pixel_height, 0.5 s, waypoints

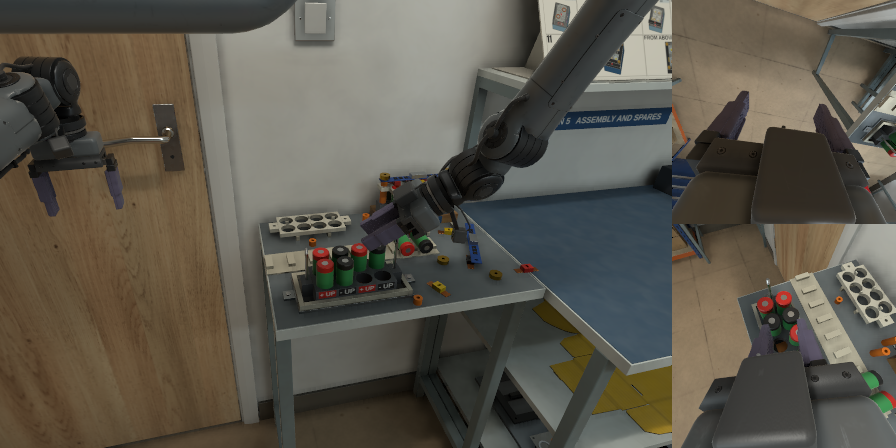R 71 378 630, -78 62 9, 0 -13 99, 37. L -436 334 642, 0 100 0, 95 0 30, 94. Base. Camera 507, 1 49 87, 100 -2 0

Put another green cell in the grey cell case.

R386214154507443455500 L085203174 B500500500
